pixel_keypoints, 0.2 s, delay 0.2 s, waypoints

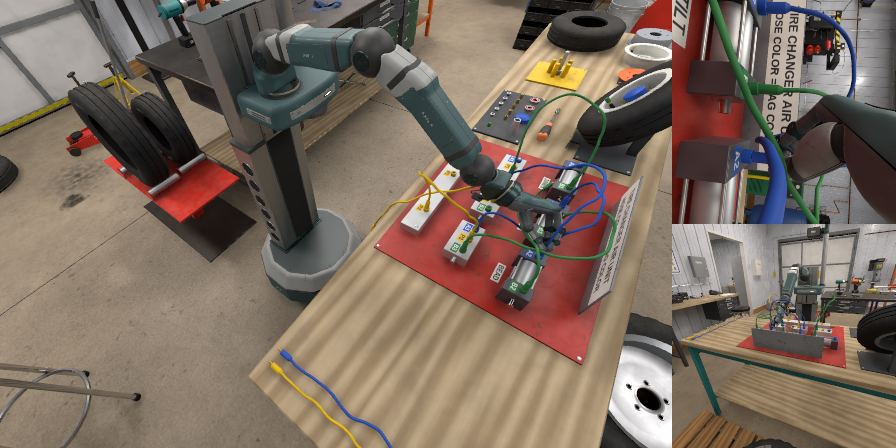R 489 49 699, 24 97 1, 95 -23 -19, 0, tips 11 34 125, 25 51 126, 8 48 125. Base. Camera 1570, -8 -62 -78

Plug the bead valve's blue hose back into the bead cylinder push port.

R696455500706530498712528500t505520494i497490497m498494497 B500500500
